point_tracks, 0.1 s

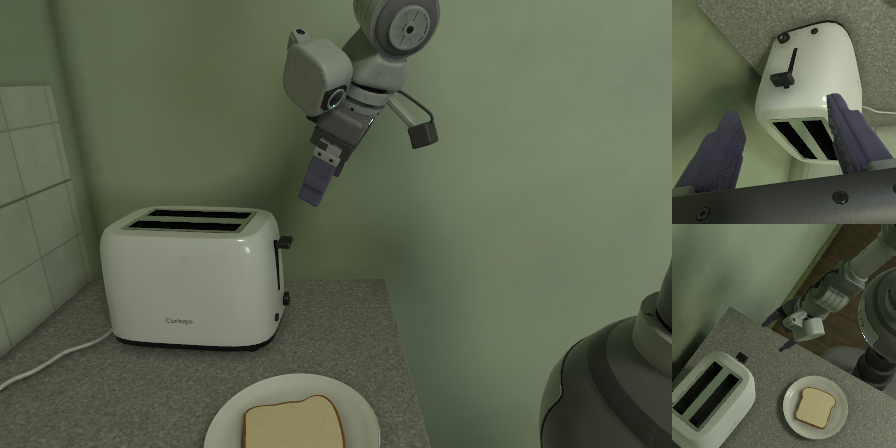R -18 -60 552, -34 66 67, -34 58 -74, 68. Camera 406, 0 -94 -34
0: (355.0, 100.8, 0.472)
1: (332.9, 162.6, 0.585)
2: (308.9, 195.2, 0.520)

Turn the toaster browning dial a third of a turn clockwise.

0: (361.9, 118.3, 0.482)
1: (334.6, 172.1, 0.596)
2: (313.7, 207.5, 0.531)
